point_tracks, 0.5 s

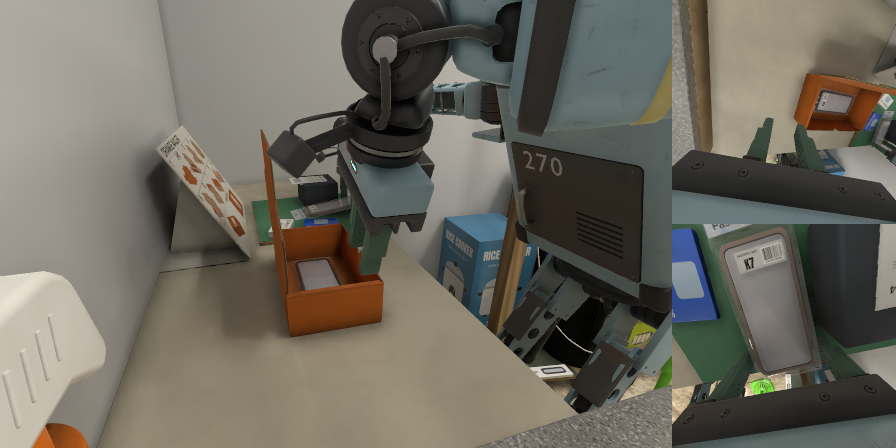R 39 -75 1065, 1 93 38, -27 -36 89, 90. L 31 28 373, -8 75 65, -24 -65 72, 31. Base. Camera 377, -1 -93 -38
0: (348.0, 159.6, 1.020)
1: (353.5, 204.1, 1.016)
2: (342.6, 193.4, 1.114)
10: (382.0, 149.4, 0.295)
11: (356.8, 232.9, 0.392)
12: (370.7, 266.1, 0.355)
base: (0.000, 0.000, 0.000)

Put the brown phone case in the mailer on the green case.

0: (343.3, 128.8, 0.939)
1: (354.3, 176.2, 0.943)
2: (332.5, 168.8, 1.025)
10: (382.3, 149.2, 0.295)
11: (357.0, 232.8, 0.392)
12: (371.0, 265.9, 0.355)
